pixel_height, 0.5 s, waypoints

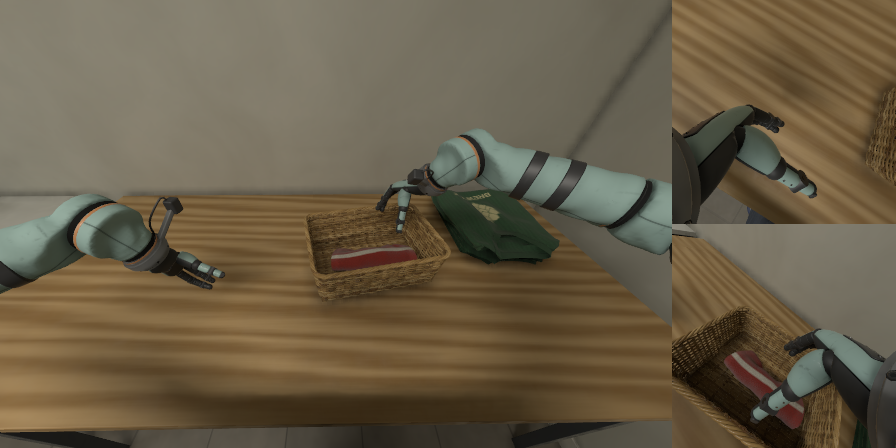R 124 324 417, -31 93 -19, -26 10 96, 81, tips 13 -10 103, 17 89 104, 3 89 105. L -252 385 289, 77 64 0, 60 -72 -34, 81, tips 12 10 104, 18 -88 105, 3 -88 106. Base. Head 0 30. Camera 542, 0 64 77, 100 0 0

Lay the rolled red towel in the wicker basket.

R409228236498500504500t500500501i500500500m500500500 L213277157t500501500i500499499m500499500 E500501
